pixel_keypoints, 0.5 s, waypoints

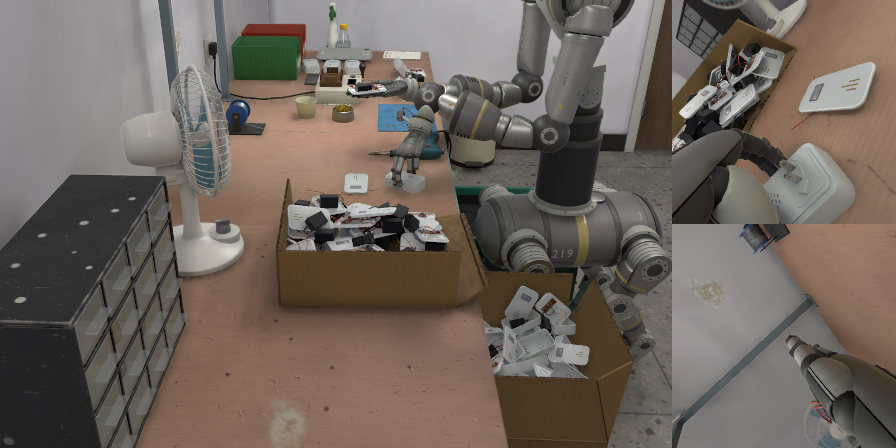R 95 -421 1917, -51 -62 -60, -80 60 7, 25, tips 47 87 62, 23 120 81, 3 129 86, -15 122 82, -33 101 74. L 177 -120 1805, 5 91 41, 57 -36 74, 66, tips 13 1 104, 20 -78 105, 5 -78 106, -8 -34 55, -18 -33 50. Camera 1533, -1 -88 -48

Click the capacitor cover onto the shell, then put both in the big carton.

R554314500541258500526275500t500501500i500500500m501501500r500500501l500501498 L568361500574421496562434504t500491500i500510500m500510500r500500500l500500500
